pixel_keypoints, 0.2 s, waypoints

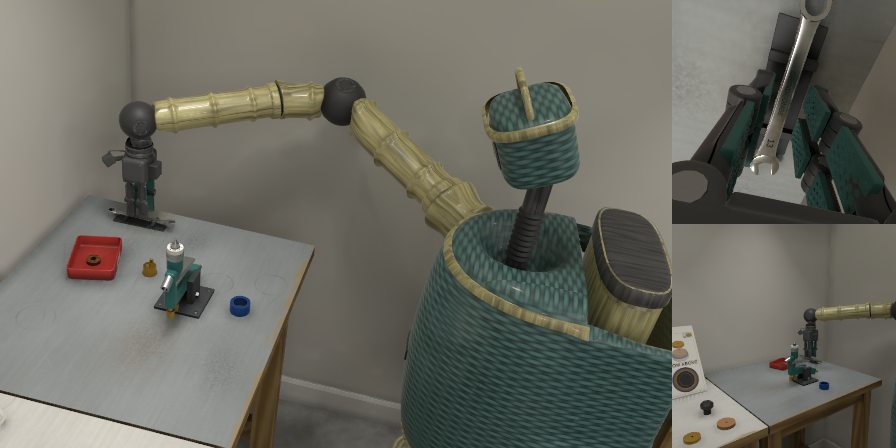R -474 -42 1791, -12 83 54, 19 -51 84, 26. Camera 1033, 13 -83 -54

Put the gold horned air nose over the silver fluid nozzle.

R304399486301472486309458486
